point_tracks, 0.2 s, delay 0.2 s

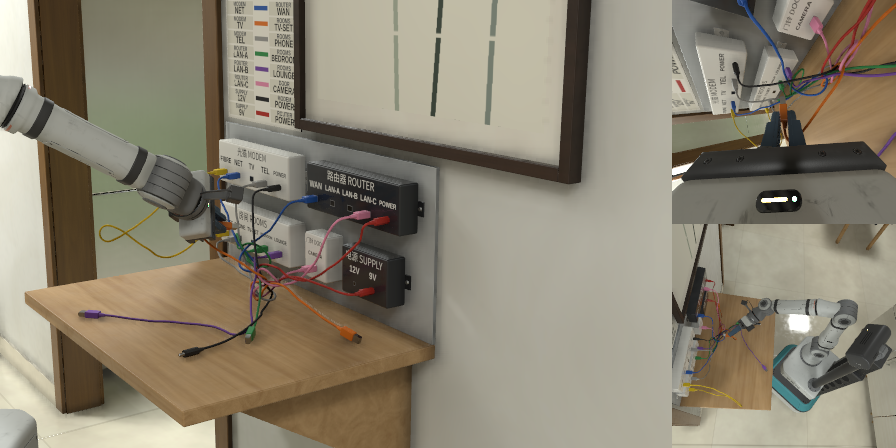R -206 -1 1725, 27 28 92, 6 95 -31, 10. Base. Camera 564, 0 -97 -23
0: (190.2, 201.4, 1.614)
1: (217.5, 214.1, 1.730)
2: (217.9, 230.3, 1.720)
base: (0.000, 0.000, 0.000)

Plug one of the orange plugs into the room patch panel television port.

0: (177.4, 220.8, 1.706)
1: (201.1, 210.9, 1.822)
2: (202.0, 221.6, 1.823)
